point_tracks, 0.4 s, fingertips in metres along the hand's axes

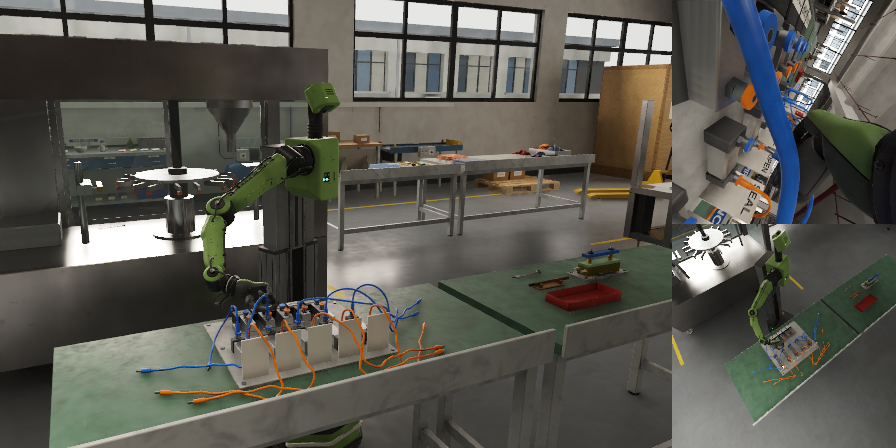R -204 264 1645, 50 43 -75, 85 -9 52, 0, tips 19 35 106, 19 56 108, 7 45 62, -10 43 55. Base. Camera 1629, 1 -97 -24
0: (253.1, 288.8, 1.735)
1: (265.4, 309.8, 1.640)
2: (271.3, 308.7, 1.650)
3 thumb: (0.019, 0.035, 0.106)
4 index: (0.019, 0.056, 0.108)
5 middle: (0.007, 0.045, 0.062)
6 ring: (-0.010, 0.043, 0.055)
base: (0.000, 0.000, 0.000)

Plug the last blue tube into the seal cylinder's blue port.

0: (254.4, 291.1, 1.733)
1: (265.7, 311.3, 1.635)
2: (271.8, 310.4, 1.645)
3 thumb: (0.019, 0.048, 0.100)
4 index: (0.022, 0.043, 0.098)
base: (0.000, 0.000, -0.001)
